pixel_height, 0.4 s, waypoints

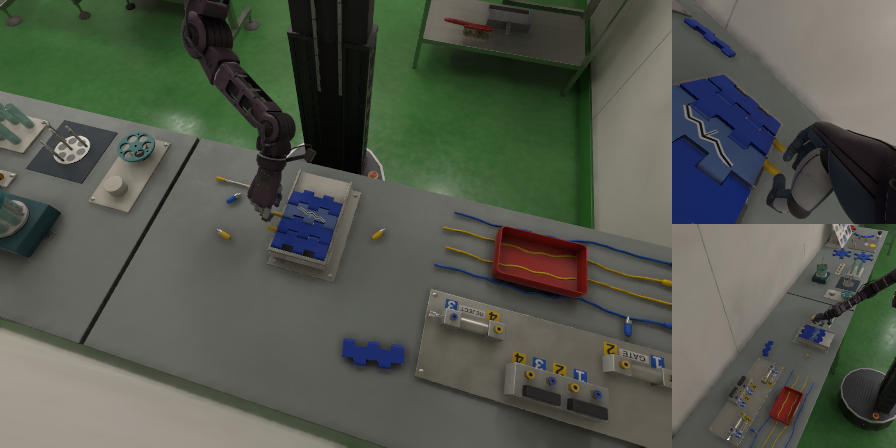R -163 758 406, -4 100 -9, -33 -10 -94, 10, tips 14 23 90, 15 55 92, 5 36 62, -9 34 55, -18 33 50. Base. Camera 808, -2 90 44, 100 2 0

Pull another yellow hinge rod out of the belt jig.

R276215034500500500499t500500500i500500500r500500500l500500500
